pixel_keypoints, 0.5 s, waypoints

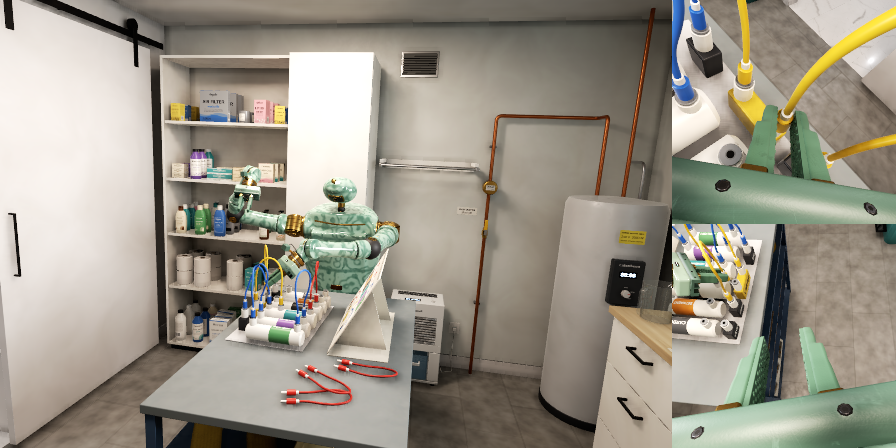R -408 -68 1895, -5 79 -61, -99 -11 -6, 28. L -259 225 1641, -76 61 -22, -45 -25 86, 13. Base. Camera 642, 4 -98 -17

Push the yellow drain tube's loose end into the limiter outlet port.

R412446500 L451550493427581486428583493 B500500500
